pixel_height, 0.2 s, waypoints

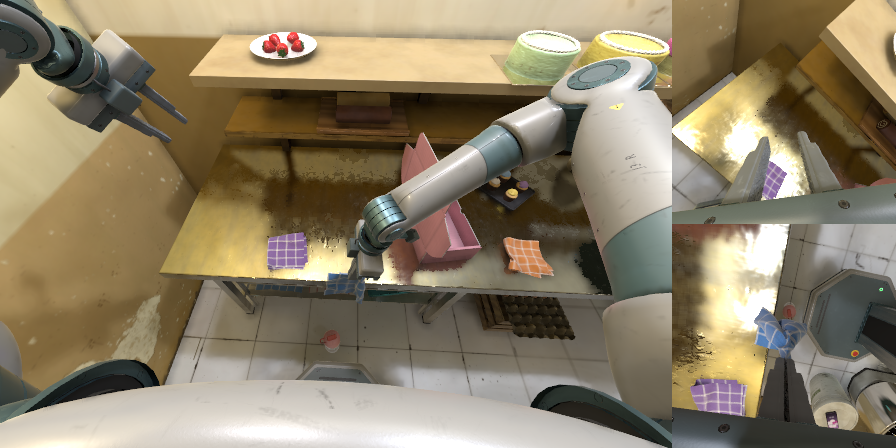R 47 621 276, -18 98 1, 0 1 -100, 2. L -334 292 450, 2 84 54, 64 -43 64, 40. Base. Head 3 54. Camera 762, 0 81 58, 100 0 0

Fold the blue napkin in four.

R366284136499500500498 L170125470 B500500500
